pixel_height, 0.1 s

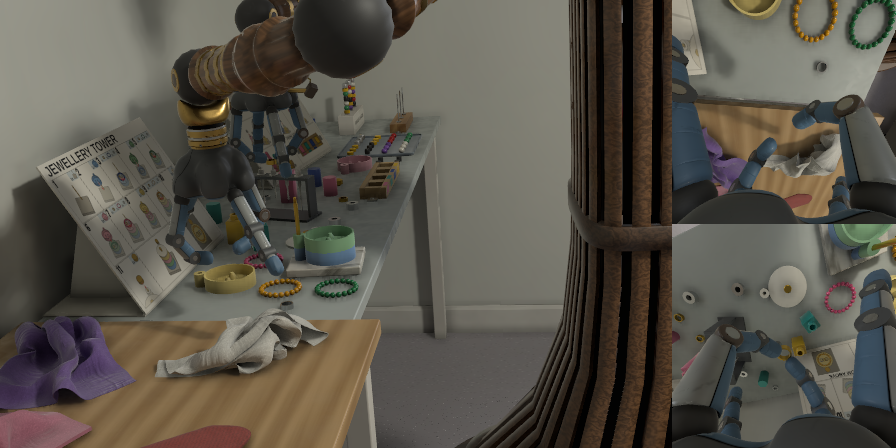R -168 402 1812, -1 100 0, -96 -1 -29, 15, tips 0 -18 162, 132 0 169, 0 16 163, -121 0 174. L -216 449 1358, 0 100 0, 78 0 63, 38, tips 0 29 163, 146 0 157, 0 -29 163, -145 0 159. Base. Camera 566, -3 29 96, 100 9 0

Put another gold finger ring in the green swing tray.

R284162170499501499485t500502499i500500500m500496497r500500500 L222257118500500500499t500500500i500500500m500500500r499500499 B500500500
